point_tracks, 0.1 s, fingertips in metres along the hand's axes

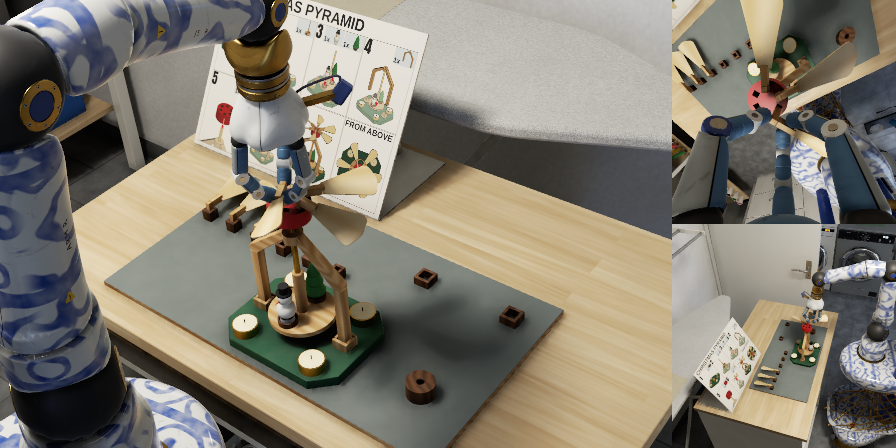R -68 -40 1168, 7 74 67, -15 67 -72, 16, tips 0 -25 147, 11 5 145, -9 4 145. Base. Camera 959, -8 -78 -61
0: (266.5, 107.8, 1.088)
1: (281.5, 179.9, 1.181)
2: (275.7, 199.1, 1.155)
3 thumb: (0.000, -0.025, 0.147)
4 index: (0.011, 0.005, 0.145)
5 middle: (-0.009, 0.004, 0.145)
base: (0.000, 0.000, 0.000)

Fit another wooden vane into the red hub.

0: (269.7, 115.1, 1.088)
1: (281.6, 188.8, 1.179)
2: (278.1, 200.4, 1.164)
3 thumb: (0.000, -0.026, 0.147)
4 index: (0.006, 0.004, 0.143)
5 middle: (-0.004, 0.003, 0.142)
